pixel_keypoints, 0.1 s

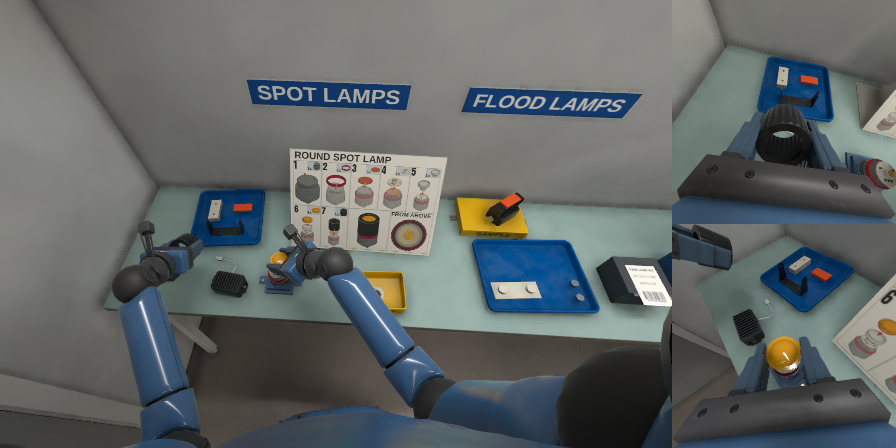R -147 94 860, -65 4 76, 52 -70 49, 43. L -384 57 848, -1 -26 96, 100 -1 1, 58. Base. Camera 887, 0 -57 -82

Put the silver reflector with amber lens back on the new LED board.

R465560514433569514445544509 L327558499363531499337532499 B500500500
